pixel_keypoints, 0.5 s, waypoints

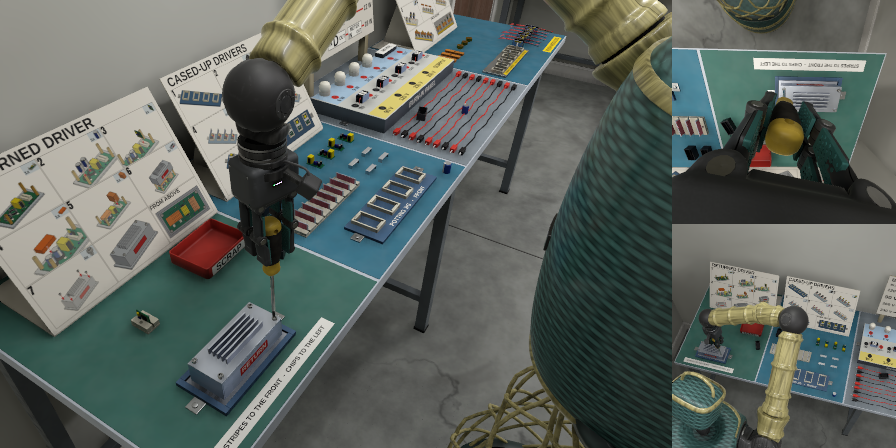R -99 26 775, -2 79 62, -72 41 -55, 31. Base. Camera 726, 3 -78 -62

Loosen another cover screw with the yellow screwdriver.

R428423499448522487417528512
